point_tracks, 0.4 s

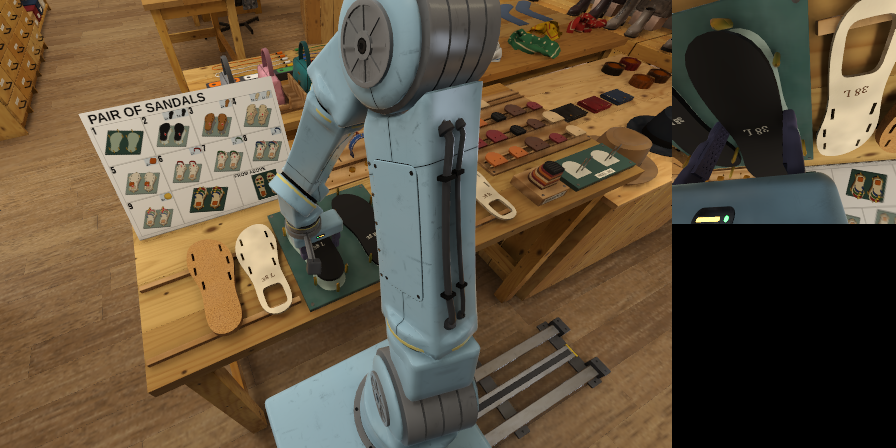R -63 62 692, -1 64 77, -89 35 -30, 64. Base. Camera 625, 0 -64 -77
0: (301.5, 215.1, 0.600)
1: (323.1, 244.7, 0.704)
2: (287.4, 259.5, 0.679)
base: (0.000, 0.000, 0.000)

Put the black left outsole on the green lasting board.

0: (302.4, 216.3, 0.602)
1: (321.7, 245.9, 0.706)
2: (290.4, 259.4, 0.683)
